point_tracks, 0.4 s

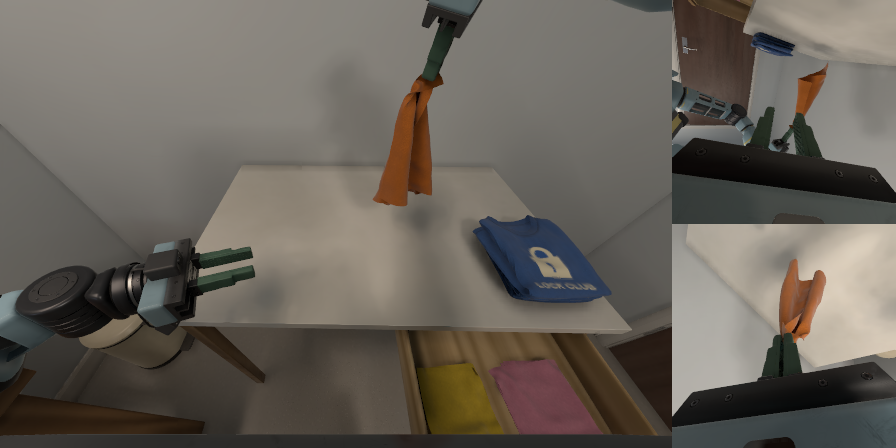R 146 -236 339, 1 35 94, -51 81 -30, 2. L -142 61 350, 94 -19 29, -34 -66 67, 28. Base. Head 0 46. Camera 1292, 0 -70 -72
0: (478.7, -52.0, 0.226)
1: (434.6, 62.5, 0.342)
2: (429.0, 71.4, 0.336)
10: (154.3, 282.4, 0.316)
11: (243.2, 250.7, 0.366)
12: (245.2, 274.5, 0.334)
base: (0.000, 0.000, 0.000)
head: (0.000, 0.801)

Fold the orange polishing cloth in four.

0: (475.6, -91.7, 0.181)
1: (425.1, 55.7, 0.297)
2: (420.6, 68.0, 0.288)
10: (154.1, 282.6, 0.316)
11: (243.1, 250.8, 0.366)
12: (245.1, 274.6, 0.334)
head: (-0.001, 0.801)
